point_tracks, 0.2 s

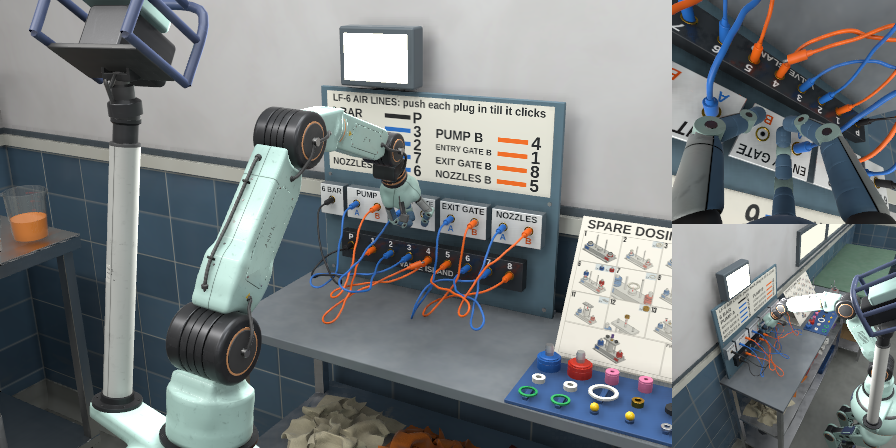R 177 -10 1889, 31 60 74, -86 -15 48, 16, tips 0 -32 147, 7 3 146, -8 4 147. Base. Camera 1677, -3 -95 -32
0: (397.3, 186.3, 1.800)
1: (417.1, 219.8, 1.880)
2: (403.2, 217.5, 1.898)
3: (0.000, -0.032, 0.147)
4: (0.007, 0.003, 0.146)
5: (-0.008, 0.004, 0.147)
base: (0.000, 0.000, 0.000)

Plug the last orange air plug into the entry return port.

0: (390.6, 200.5, 1.787)
1: (413.6, 229.6, 1.870)
2: (401.3, 225.9, 1.889)
4: (0.005, 0.003, 0.146)
5: (-0.007, 0.004, 0.147)
